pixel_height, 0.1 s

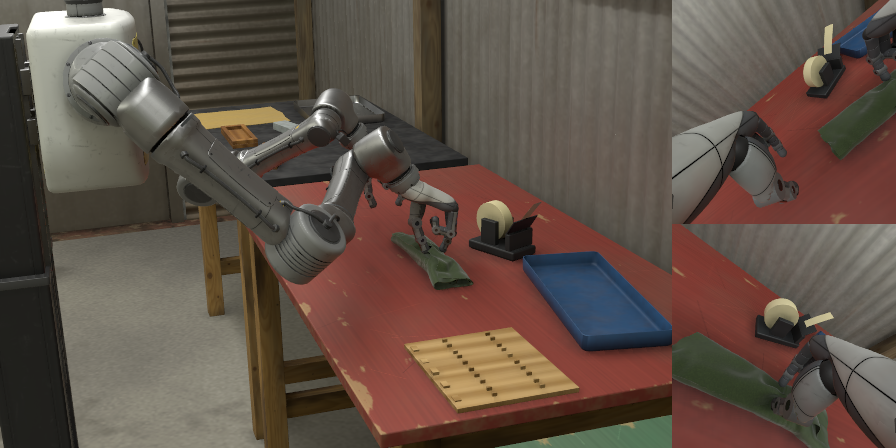R 169 636 1815, 0 100 0, 99 0 17, 9, tips 16 32 134, 17 67 135, 7 47 74, -11 45 65. L 84 605 2039, 0 100 0, -98 0 -19, 24, tips 14 -22 134, 16 -79 135, 7 -47 80, -11 -44 71. Base. Camera 680, -1 31 95, 100 4 0

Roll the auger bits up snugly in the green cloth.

R434246042500500500522t498485500i499516501m500500506r500499505 L385200075500500500499t500500500i500499500m500500500r500500500 B500500500
